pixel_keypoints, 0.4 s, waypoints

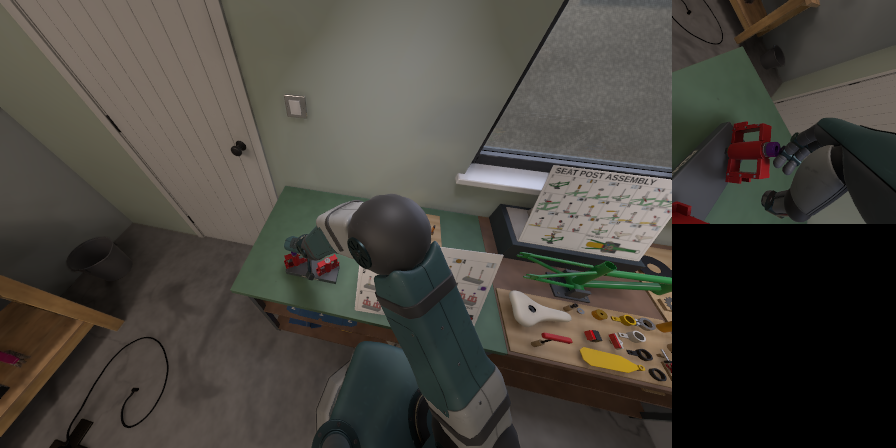R -123 93 833, 21 23 95, -93 -26 27, 30, tips 15 24 124, 23 67 124, 6 70 125. Base. Head 25 52. Camera 858, 0 -62 -79

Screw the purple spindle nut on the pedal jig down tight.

R450536485468544490459539486t500500500i501499501m500501500 B500500500
